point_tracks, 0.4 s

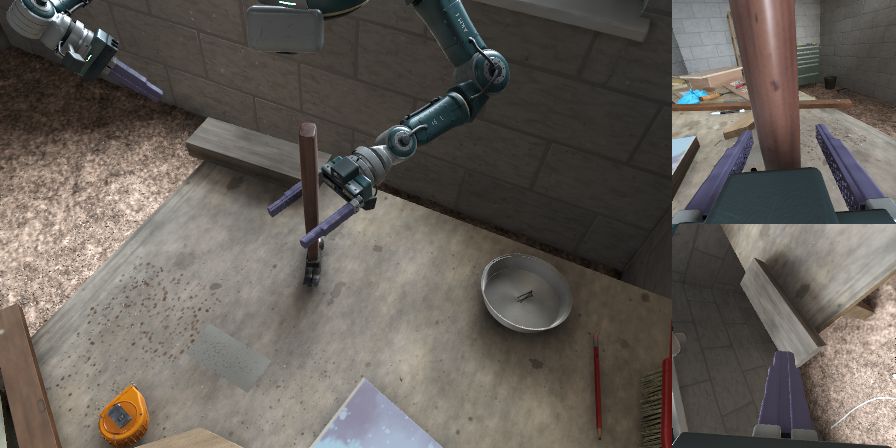R -346 -249 1004, 67 42 61, -70 61 36, 0. L -70 0 823, -75 58 -31, -66 -59 47, 71. Camera 793, 1 -63 -77
0: (93.4, 54.2, 0.931)
1: (156.5, 89.0, 1.001)
2: (150.5, 96.3, 1.008)
10: (347.2, 180.1, 0.861)
11: (272.8, 206.3, 0.845)
12: (308.9, 240.7, 0.802)

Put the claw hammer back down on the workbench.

0: (93.4, 54.1, 0.931)
1: (156.5, 88.9, 1.001)
2: (150.4, 96.2, 1.008)
10: (364.1, 185.3, 0.849)
11: (285.7, 194.0, 0.859)
12: (305.8, 234.9, 0.806)
